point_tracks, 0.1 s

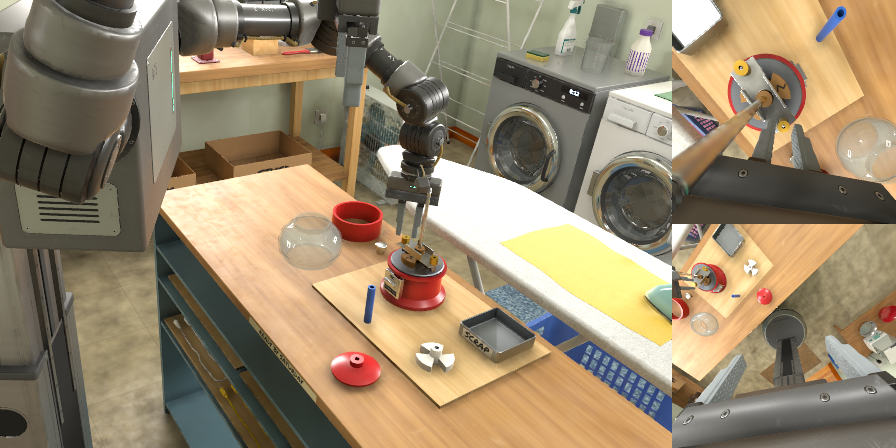R 15 -183 841, -8 87 49, 7 49 -87, 110. L 153 14 1411, -11 92 37, -97 -18 15, 23. Base. Camera 828, 8 -87 -49
0: (355.6, -18.0, 0.783)
1: (342.2, 65.7, 0.898)
2: (351.2, 96.5, 0.785)
10: (414.7, 176.5, 1.366)
11: (396.2, 227.5, 1.415)
12: (415.9, 231.1, 1.408)
base: (0.000, 0.000, 0.000)

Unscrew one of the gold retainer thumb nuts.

10: (414.3, 179.9, 1.371)
11: (396.0, 230.6, 1.419)
12: (415.6, 234.2, 1.413)
